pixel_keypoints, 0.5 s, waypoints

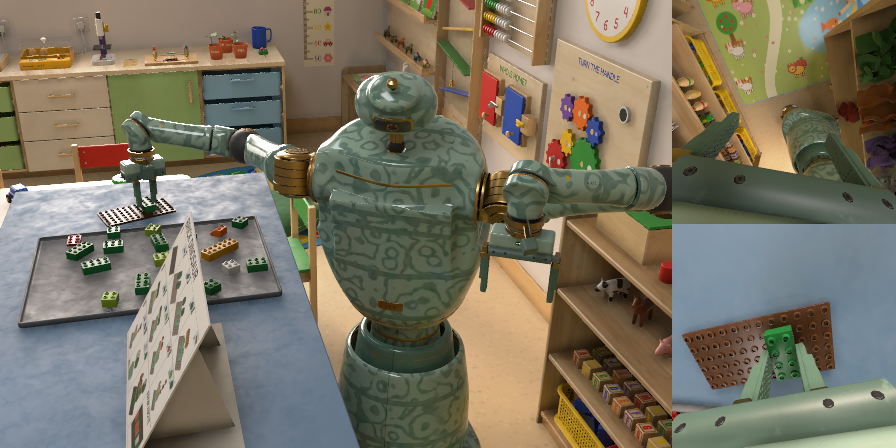R -524 -64 2151, 0 91 41, 84 -22 49, 31. L 335 122 1445, 0 90 43, -95 -14 30, 110. Base. Camera 893, 0 -90 -43

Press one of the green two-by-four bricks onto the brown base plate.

R308414505308476508315473501 L685509500 B500500500
